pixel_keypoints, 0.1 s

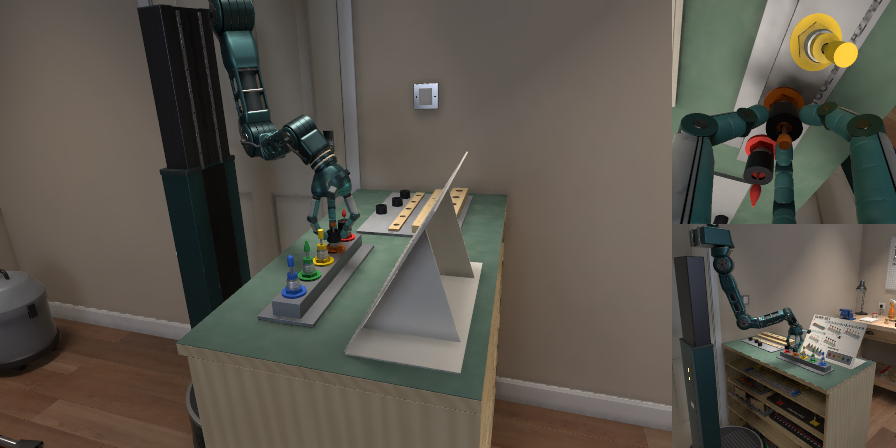R -5 17 1106, 5 94 34, -89 -11 44, 34, tips 0 -26 152, 22 13 151, -22 13 151. Base. Camera 1332, -7 -94 -33

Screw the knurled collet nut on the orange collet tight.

R493436500509508511484510489t500499500i501501499m499501500 B500500500
